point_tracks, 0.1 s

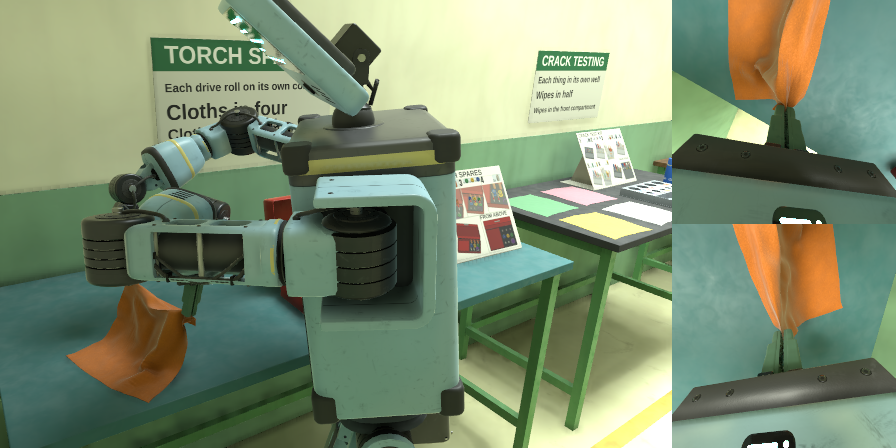R -471 128 1224, 0 100 7, -61 6 -79, 3. L -302 176 1102, -24 93 26, 61 -6 79, 2. Base. Camera 665, 4 -95 -32
0: (127.7, 226.6, 1.216)
1: (133.8, 278.1, 1.233)
2: (124.9, 279.5, 1.216)
10: (198.5, 255.0, 1.071)
11: (192.8, 307.4, 1.111)
12: (183.9, 309.5, 1.094)
base: (0.000, 0.000, 0.000)

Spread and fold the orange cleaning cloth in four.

0: (136.1, 233.1, 1.238)
1: (142.5, 283.7, 1.255)
2: (133.5, 285.2, 1.237)
10: (206.5, 261.8, 1.092)
11: (201.3, 313.0, 1.133)
12: (192.4, 315.2, 1.115)
